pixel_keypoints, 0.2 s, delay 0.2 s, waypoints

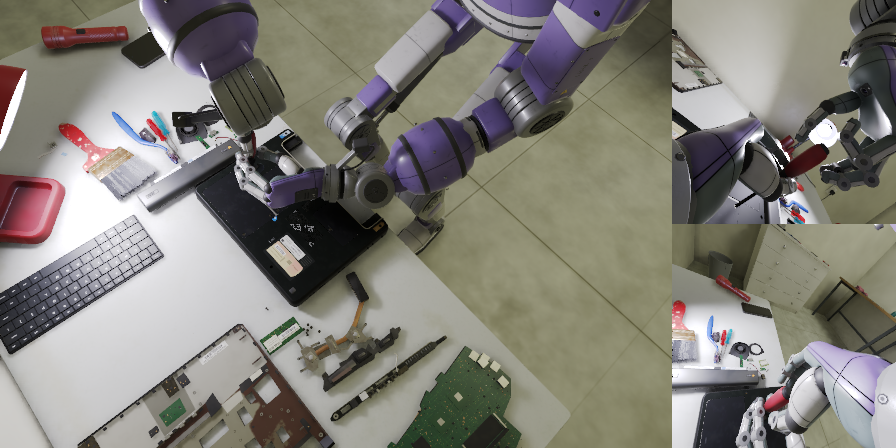R -142 -141 765, -8 48 87, -11 -87 48, 40, tips 14 19 124, 24 74 126, 7 75 126, -10 40 66. L -152 -113 812, -80 -56 24, 60 -67 45, 10, tips 16 -30 125, 21 -54 126, 4 -55 125, -9 -35 99. Base. Camera 788, 8 -45 -89

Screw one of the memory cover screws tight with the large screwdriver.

R405289500413388505412356495t501510500i500489500m500489500r500500500 L465457500417391502403408499i500500500m500500500r500500500 B500500500
